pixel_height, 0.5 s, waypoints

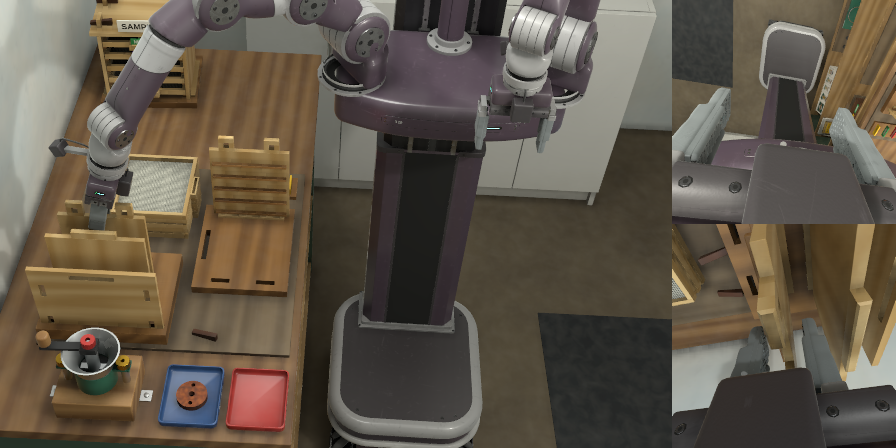R -389 1238 1189, -24 97 1, -3 0 -100, 34. L 333 1044 1202, 0 100 0, -100 0 5, 94. Base. Camera 1457, 3 72 69, 100 -3 0

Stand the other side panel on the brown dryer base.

R098217210500500500500 L509140413500500500500 B500500500
